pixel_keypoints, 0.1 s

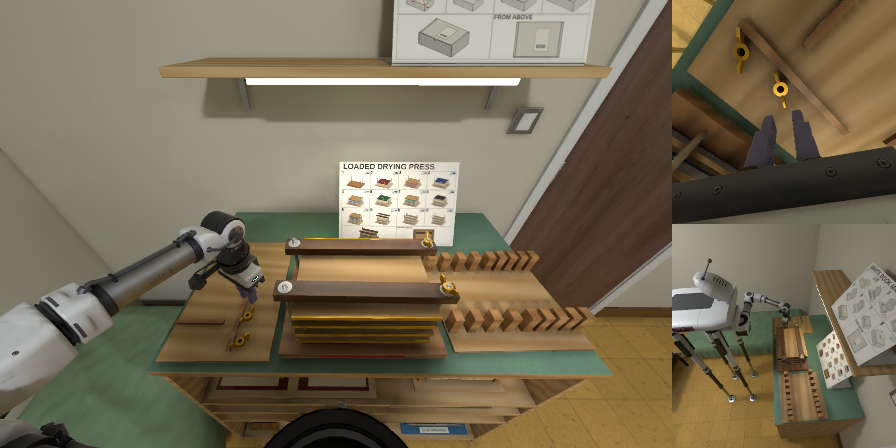R -227 186 611, 0 78 62, -85 -33 41, 20. Base. Head 0 39. Camera 614, 0 -78 -63

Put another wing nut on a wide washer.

R402561506418612505407602505
